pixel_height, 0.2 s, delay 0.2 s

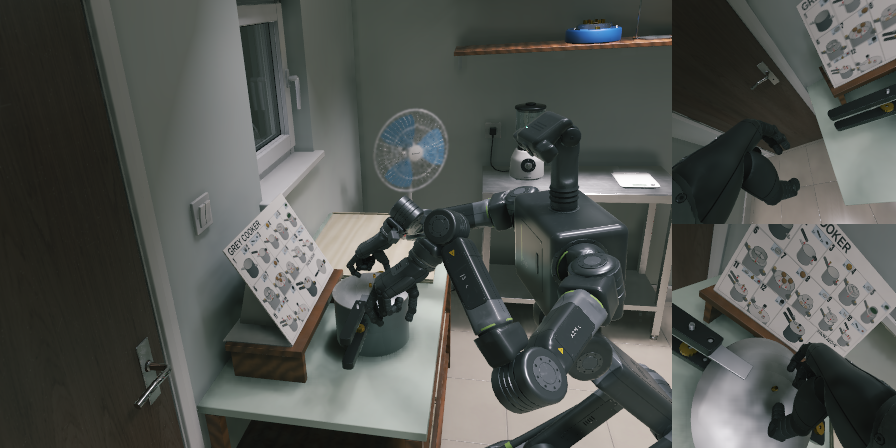R 44 721 1341, 0 100 0, -97 0 26, 32, tips 16 14 108, 16 79 109, 6 44 74, -10 40 66, -22 40 60. L 76 606 956, 0 100 0, 100 0 3, 44, tips 15 -17 124, 24 -76 125, 6 -77 126, -10 -41 66, -21 -39 60. Base. Camera 911, -3 38 92, 100 7 0

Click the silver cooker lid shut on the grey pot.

R369279187500500500501t500500500i500500500m500500500r500500500l500500500 L393316304500500500499t500500500i500500500m500501500r500500500l500500500 B500500500
